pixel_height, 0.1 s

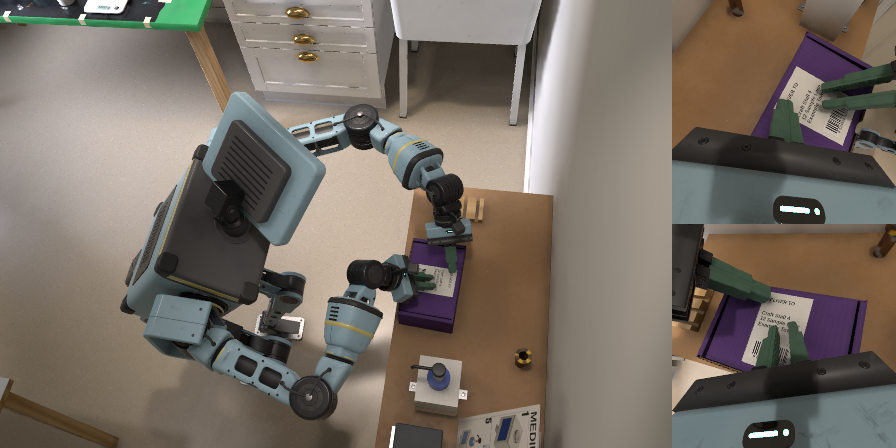R 40 1520 647, 72 68 15, 20 0 -98, 14. L 102 1518 684, 5 73 -68, -100 3 -5, 0. Base. Camera 1615, -11 87 48, 99 13 0

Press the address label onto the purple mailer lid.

R422281091500500501500 L451268090501500501500 B500500500
